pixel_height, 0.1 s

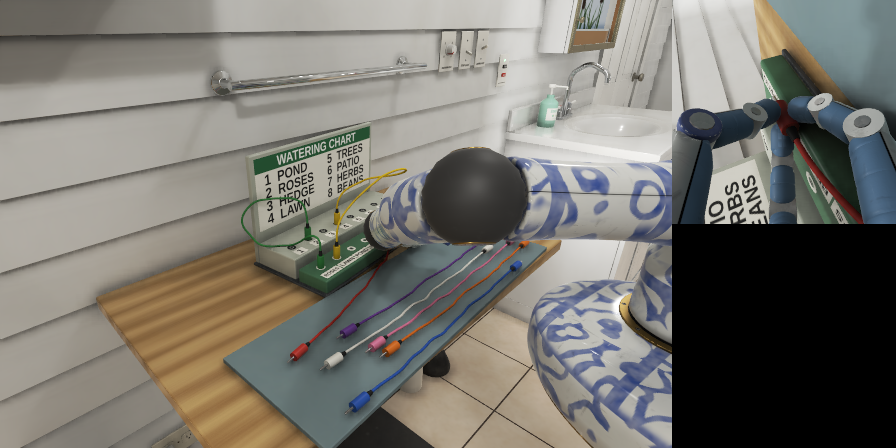R 174 401 875, 37 35 86, -68 73 0, 9, tips 0 -12 145, 12 5 146, -12 5 146. Base. Camera 446, -1 42 91, 100 1 0

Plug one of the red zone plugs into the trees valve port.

R417219055499500501491t500508496i487494492m514494493
